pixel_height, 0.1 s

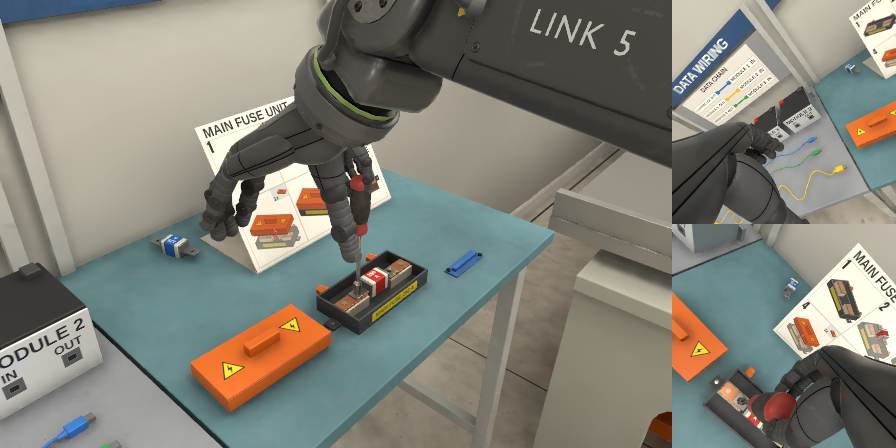R 33 405 784, 28 93 -25, -70 37 61, 23, tips 13 23 104, 17 58 105, 3 58 105, -10 53 102, -23 55 92. L -35 223 358, 0 100 0, 89 0 -47, 81, tips 13 10 103, 18 -89 104, 3 -90 105, -11 -90 102, -24 -88 86. Base. Camera 648, 0 51 86, 100 1 0

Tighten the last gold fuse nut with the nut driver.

R358187242500570500485t503515496i499491498m500496499r500500500l500500500 L290232425500500500500 B500500500
